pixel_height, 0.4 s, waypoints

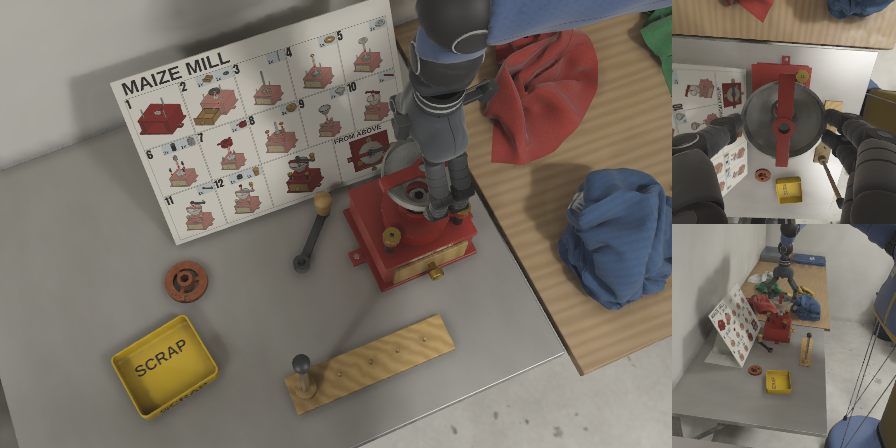R 108 973 501, -1 100 -1, 39 -1 -92, 103, tips 0 -65 177, 15 61 178, -15 61 178. Base. Camera 1213, -1 92 40, 100 1 0

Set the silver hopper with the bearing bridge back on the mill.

R422169236500500500485t500525499i500481500m500480500 B500500500
